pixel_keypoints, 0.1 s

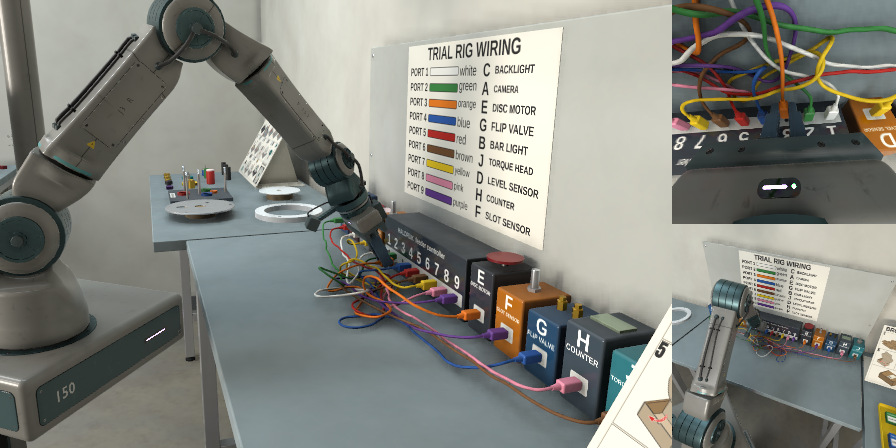R 96 69 1154, 47 81 36, -31 -23 92, 12. Base. Camera 1237, 0 -97 -24

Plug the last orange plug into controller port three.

R523477504553552509549548499 B500500500
